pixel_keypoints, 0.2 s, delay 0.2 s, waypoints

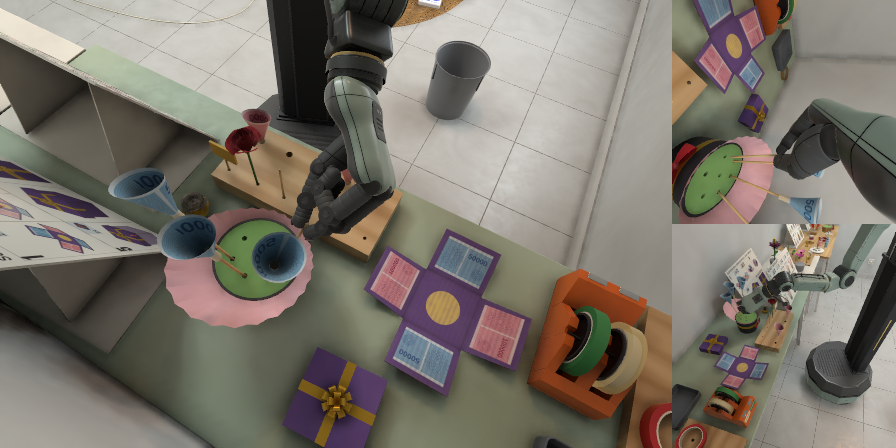R -32 -1 456, -66 69 30, 64 73 -26, 0, tips 20 45 148, 23 64 150, 8 53 81, -14 50 72. Camera 1369, 4 -46 -89

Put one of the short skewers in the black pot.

R535400533464498530473515530t501505498i501496499m500500500r500499501
